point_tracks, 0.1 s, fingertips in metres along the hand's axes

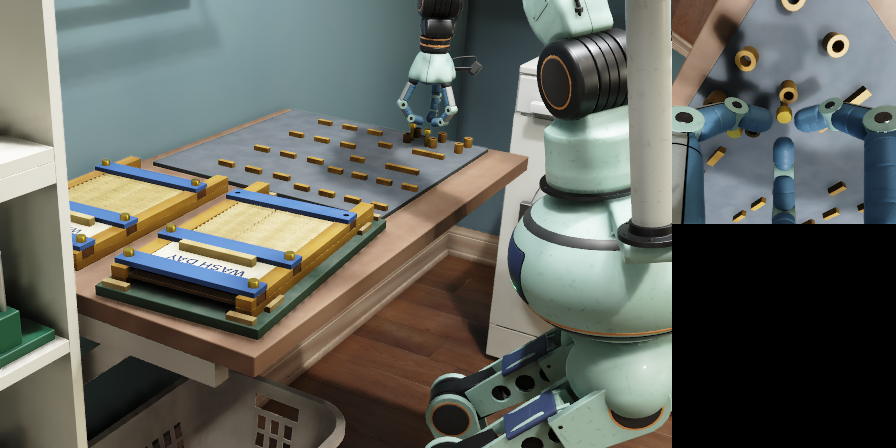R 188 -203 1827, -4 93 38, -33 34 -88, 21, tips 0 -19 133, 16 9 132, -16 9 133. Base. Camera 550, 4 -93 -38
0: (432.0, 64.7, 1.782)
1: (429.5, 120.8, 1.845)
2: (424.8, 125.7, 1.809)
3 thumb: (0.000, -0.019, 0.133)
4 index: (0.016, 0.009, 0.132)
5 middle: (-0.016, 0.009, 0.133)
base: (0.000, 0.000, 0.000)

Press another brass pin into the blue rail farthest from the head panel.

0: (431.6, 65.6, 1.782)
1: (429.1, 121.6, 1.845)
2: (424.4, 126.6, 1.810)
4 index: (0.015, 0.009, 0.132)
